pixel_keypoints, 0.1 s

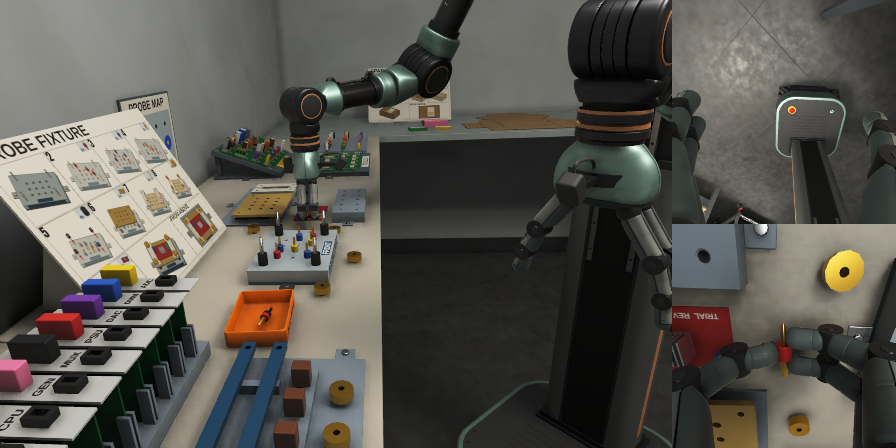R -54 -12 981, 5 94 34, 0 34 -94, 5, tips 0 -13 129, 12 9 130, -12 9 130. L 260 60 476, 5 94 35, -61 -25 75, 126, tips 0 75 145, 12 -74 147, -12 -74 147. Base. Camera 348, -5 -94 -35

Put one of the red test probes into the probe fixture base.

R470405498474485495473489501t500502499i500499499m500497499 L766416500684553500830626500 B500500500
